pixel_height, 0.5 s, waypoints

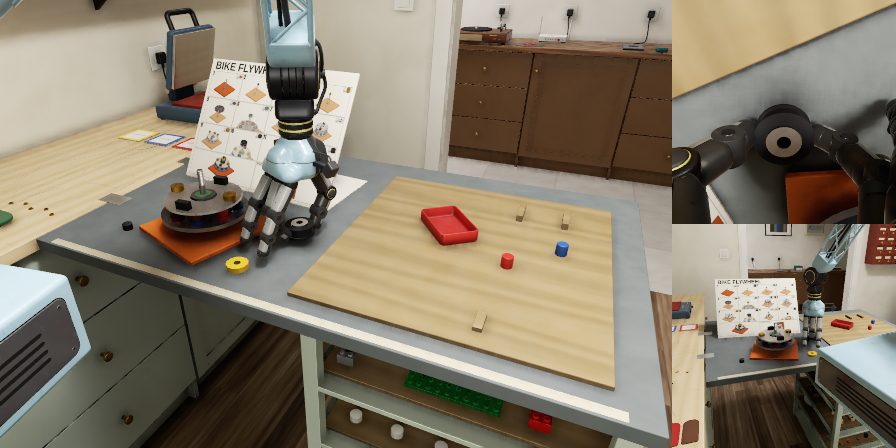R -76 438 809, -1 100 -1, -77 -2 -63, 44, tips 0 -35 175, 30 99 175, 0 32 177, -30 100 175. Camera 474, -1 48 88, 100 2 0

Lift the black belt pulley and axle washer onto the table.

R299227029500500500485t500515496i500500500m500478494r500500500
